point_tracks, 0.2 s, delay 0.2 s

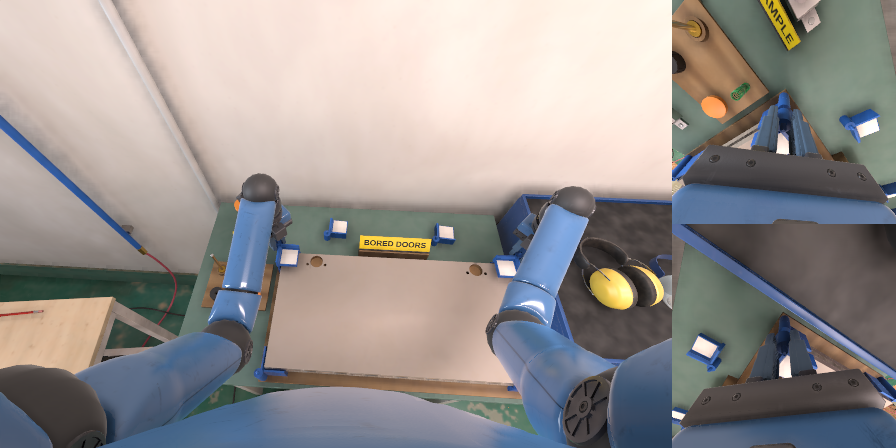R 494 80 844, 0 54 84, 65 64 -42, 19. L -163 49 868, 0 54 84, 75 -56 36, 19. Base. Head 0 57. Camera 1703, 0 -54 -84
0: (543.7, 229.2, 0.744)
1: (512.4, 247.8, 0.853)
2: (525.5, 257.7, 0.836)
10: (268.2, 216.4, 0.767)
11: (281.6, 236.7, 0.875)
12: (270.0, 245.0, 0.861)
base: (0.000, 0.000, 0.000)
head: (0.000, 0.998)

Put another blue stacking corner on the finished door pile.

0: (541.6, 231.7, 0.753)
1: (512.2, 250.8, 0.860)
2: (521.8, 258.3, 0.848)
10: (269.3, 219.3, 0.777)
11: (281.0, 239.9, 0.883)
12: (272.4, 246.1, 0.872)
